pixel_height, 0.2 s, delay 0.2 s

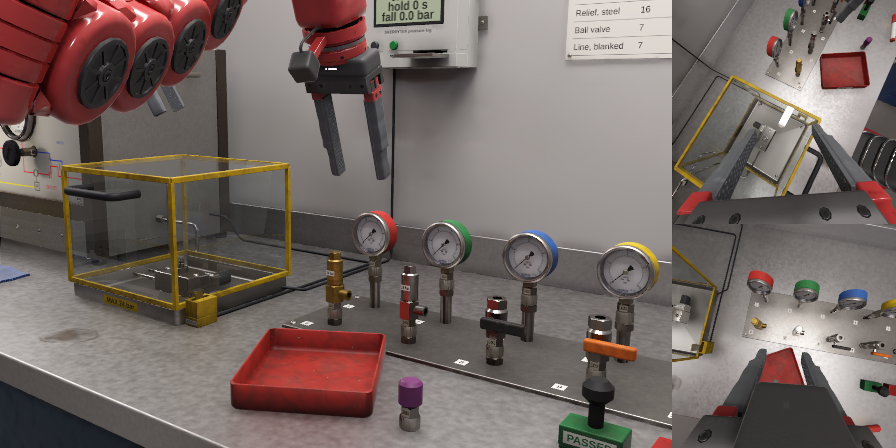R 28 93 854, 18 93 31, 85 1 -52, 50. L -241 25 1038, 43 90 0, -7 4 -100, 80. Camera 332, 0 19 98, 100 0 0

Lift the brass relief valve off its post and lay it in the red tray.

R319221158510498491500 L165103307500500500500
